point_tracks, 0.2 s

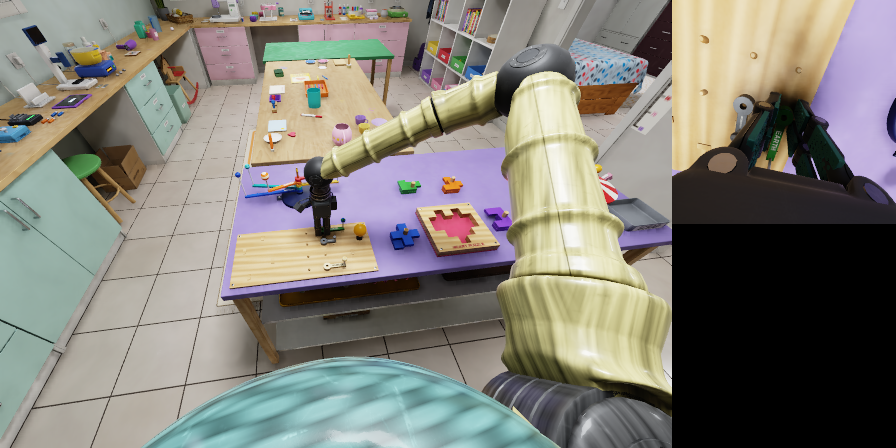R -48 14 888, 0 68 73, -14 -72 68, 20. Base. Camera 678, 0 -68 -73
0: (319.8, 201.0, 0.800)
1: (321.8, 231.4, 0.874)
2: (320.6, 222.8, 0.901)
base: (0.000, 0.000, 0.000)

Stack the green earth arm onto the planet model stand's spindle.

0: (318.9, 194.9, 0.785)
1: (320.7, 224.2, 0.866)
2: (320.1, 219.9, 0.880)
